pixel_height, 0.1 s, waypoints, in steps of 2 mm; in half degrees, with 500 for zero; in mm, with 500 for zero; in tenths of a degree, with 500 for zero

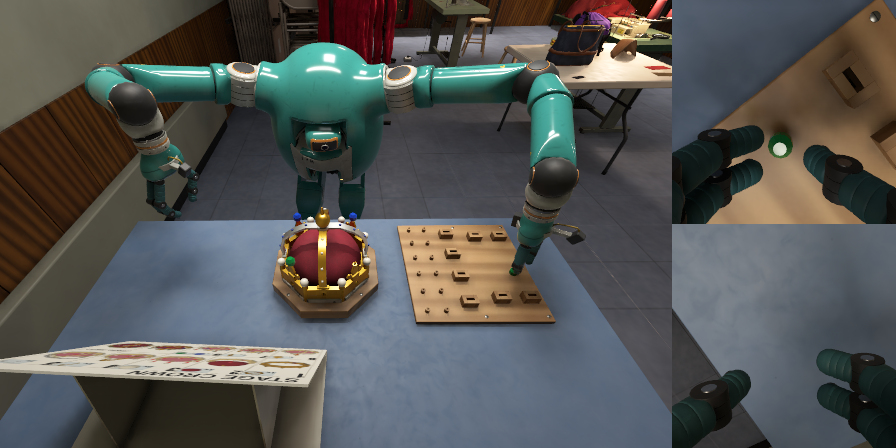R -366 449 539, 0 100 1, -45 1 -89, 40, tips 0 -29 145, 12 28 146, -12 28 146. L 420 559 441, 14 99 -5, -66 5 -75, 24, tips 0 21 145, 12 -20 146, -12 -20 146. Base. Camera 1421, -1 70 72, 100 2 0

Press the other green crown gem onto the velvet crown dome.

R181203486500500500501t500500500i500500500m500500500 L521262432507500515499t500499500i500500501m500500500 B500499500
